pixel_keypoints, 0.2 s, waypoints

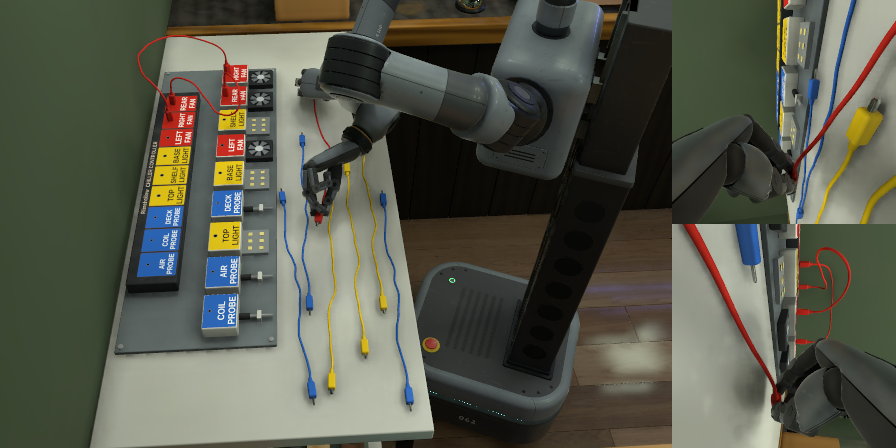R -56 -321 1662, -11 -18 98, -98 -12 -14, 3, tips 16 36 123, 25 59 125, 6 52 123, -13 40 60. L -30 -31 1364, -6 99 -8, 98 7 17, 0, tips 14 -38 125, 24 -59 127, 6 -45 122, -14 -44 56. Base. Camera 1040, 0 -67 -74

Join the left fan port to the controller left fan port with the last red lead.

R480287490478289491472288491t502504499i500495499m500501500r500501499 L487385500t506470487i498522492m500506497r500500500 B500500500
